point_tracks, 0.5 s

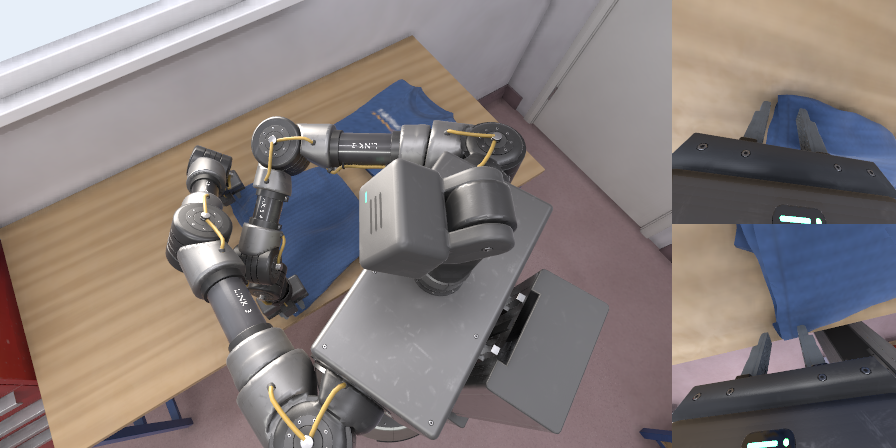R -111 221 990, 16 50 85, 84 -52 14, 38. L -311 -76 1126, -2 20 98, 86 -50 12, 37. Base. Camera 1021, -2 -41 -91
0: (278.7, 292.4, 0.888)
1: (282.4, 314.5, 0.986)
2: (301.6, 302.3, 0.994)
10: (218.5, 185.0, 1.009)
11: (238.3, 192.5, 1.130)
12: (220.9, 202.0, 1.123)
base: (0.000, 0.000, 0.000)

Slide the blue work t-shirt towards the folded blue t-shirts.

0: (278.9, 291.7, 0.897)
1: (283.1, 313.9, 0.994)
2: (302.0, 301.8, 1.002)
10: (220.2, 186.4, 1.018)
11: (239.4, 193.8, 1.139)
12: (222.1, 203.2, 1.131)
